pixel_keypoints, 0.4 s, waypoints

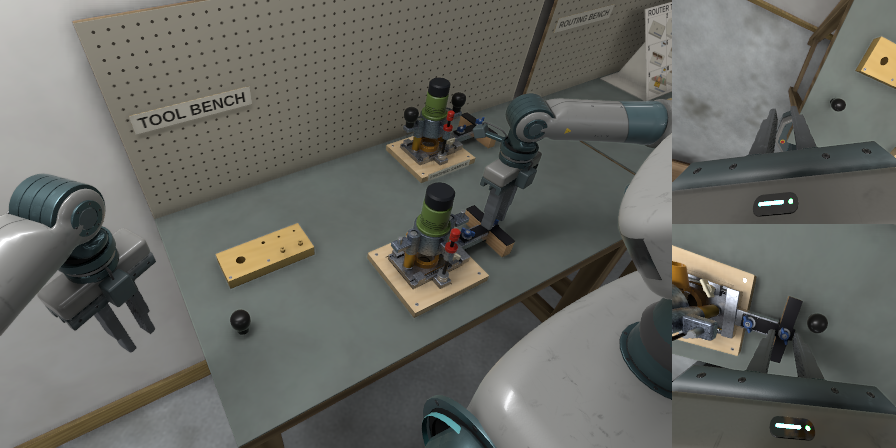R 357 -12 985, 0 71 71, 78 -45 44, 34. L -304 167 662, 0 70 71, 52 -61 60, 26. Base. Camera 761, 0 -70 -71

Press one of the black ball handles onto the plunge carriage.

R678393507651465505674449509 L271591500312645500289679500 B500500500
